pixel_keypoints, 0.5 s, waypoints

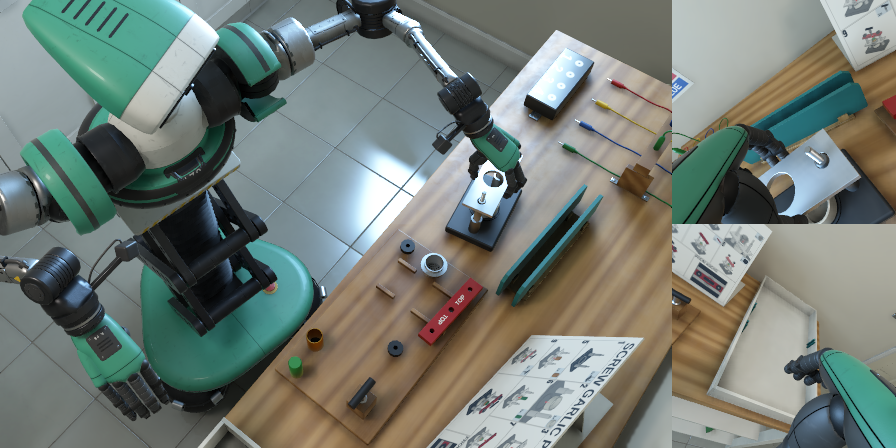R -301 227 1095, 2 50 86, 65 65 -39, 96, tips 15 -12 123, 21 106 124, 4 106 125, -13 107 122, -28 104 102. L 312 -84 1442, 3 50 87, -85 -44 28, 58, tips 15 -12 124, 23 -85 125, 6 -84 125, -10 -43 56, -22 -42 51. Base. Camera 2223, -2 -50 -86

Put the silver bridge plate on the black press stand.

R282677500t500500500 L662390507638432505666452508t503464491i499518498m499522495r500501500l501500500 B500500500
